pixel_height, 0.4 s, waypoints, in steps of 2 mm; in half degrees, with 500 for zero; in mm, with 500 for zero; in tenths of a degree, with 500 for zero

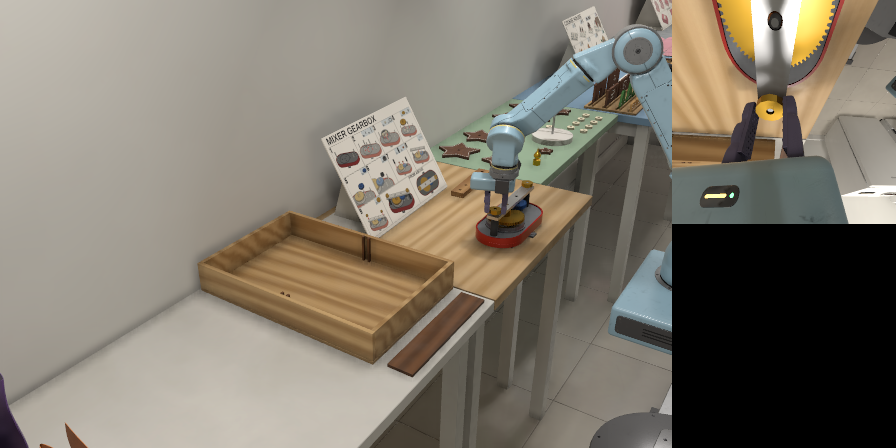R 383 747 1512, 0 100 0, 95 0 -30, 29. Base. Camera 1702, -2 46 89, 100 4 0

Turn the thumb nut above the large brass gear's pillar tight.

R498209478500603500491 B500500500
